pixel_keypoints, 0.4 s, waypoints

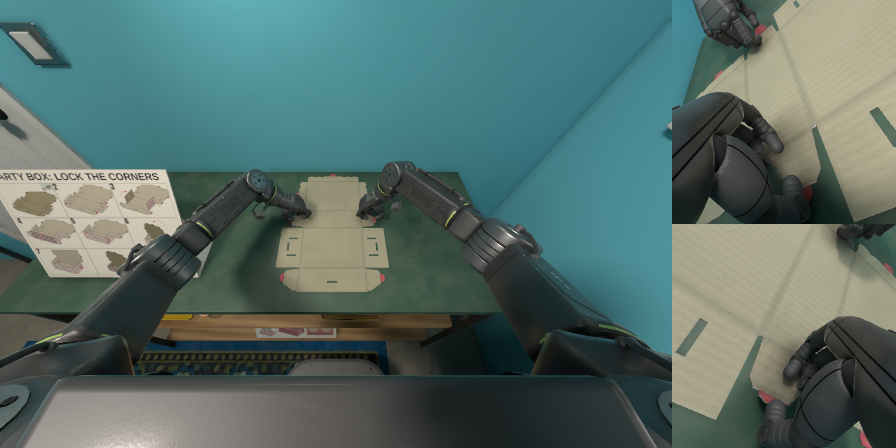R 121 -17 755, 26 60 76, -95 2 32, 12, tips 14 22 91, 14 56 91, 5 37 62, -8 34 55, -18 33 50. L -128 -14 759, 4 58 81, -98 16 -7, 13, tips 14 -22 90, 14 -58 92, 5 -37 63, -9 -34 56, -18 -33 50. Base. Head 0 54. Camera 605, 0 -59 -81

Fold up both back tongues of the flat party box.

R527456505537493505525493507t501501499i498510503m501500501r500500500l499500500 L456457506456496504468492505t501500501i499499502m500501500r500500500l500500501 B500500500 E500499
